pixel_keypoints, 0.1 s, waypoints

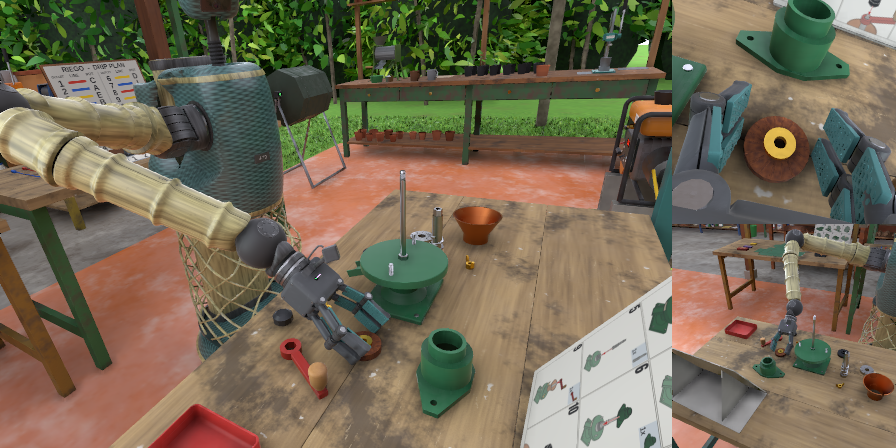R 48 178 618, 76 63 -15, -49 40 -77, 67. Base. Camera 453, -8 -91 -41

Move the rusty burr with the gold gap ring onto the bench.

R473590500540637503516690496 B500500500
